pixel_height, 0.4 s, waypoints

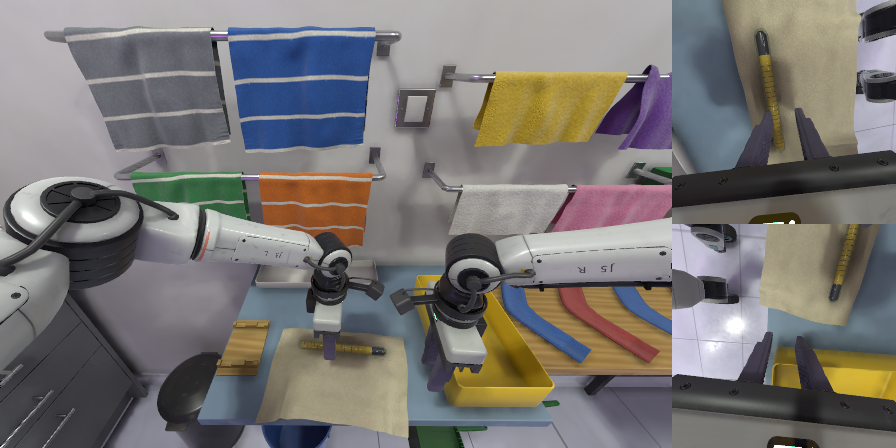R 176 472 248, 0 100 0, 7 0 100, 36. L -11 528 335, 0 100 0, -8 0 -100, 35. Base. Head 0 32. Camera 577, 0 53 85, 100 0 0

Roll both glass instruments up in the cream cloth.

R404390057500499500500 L284383042501498500500 B500500500
